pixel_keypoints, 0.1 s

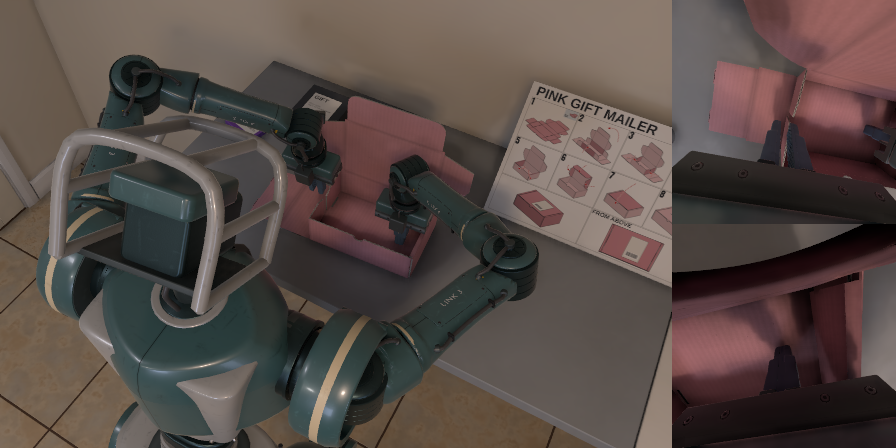R 140 30 1344, 0 60 80, 90 35 -26, 0. L -40 -81 1320, 9 45 89, 90 35 -26, 11. Base. Camera 1964, 0 -60 -80

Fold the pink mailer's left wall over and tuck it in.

R568470505557519505568526503 L457378512465430511457425508 B500500500
